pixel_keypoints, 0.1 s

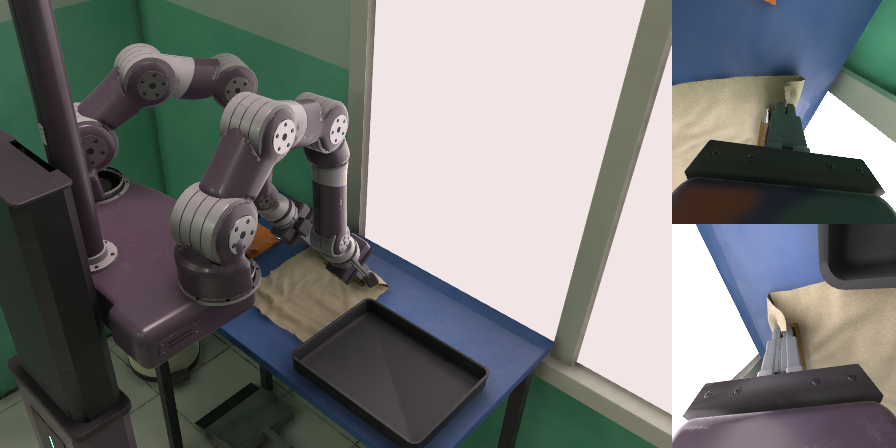R 59 112 1582, 32 38 87, -59 80 -14, 2. L -49 46 1674, 51 51 69, 52 -82 21, 2. Base. Camera 1041, 1 -82 -58

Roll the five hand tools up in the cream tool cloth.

R508548500526569500522578500 L449492499479526499476533500 B500500500
